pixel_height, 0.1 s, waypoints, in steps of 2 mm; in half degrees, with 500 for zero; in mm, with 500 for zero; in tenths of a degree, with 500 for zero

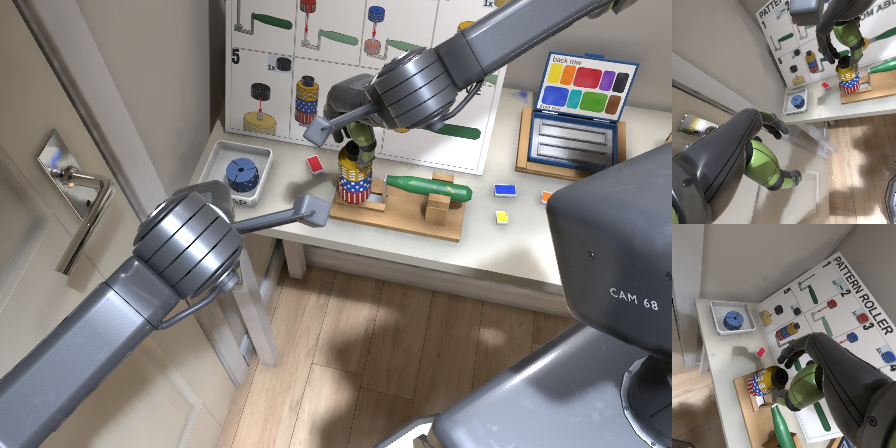R 4 634 517, 0 100 1, -46 -1 89, 37, tips 15 21 124, 24 73 125, 7 72 125, -10 40 66, -21 39 59. L -140 592 334, 0 100 0, 28 0 -96, 60, tips 15 -9 125, 24 -84 125, 6 -84 126, -10 -40 66, -21 -39 60. Base. Camera 1567, -3 85 53, 100 3 0

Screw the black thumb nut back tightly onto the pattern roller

R352144466500471500501t500500500i500499500m500500500r500500500l501500500 L227250488500500500499t500500500i500499500m500500500r500500499l500500500 B500500500
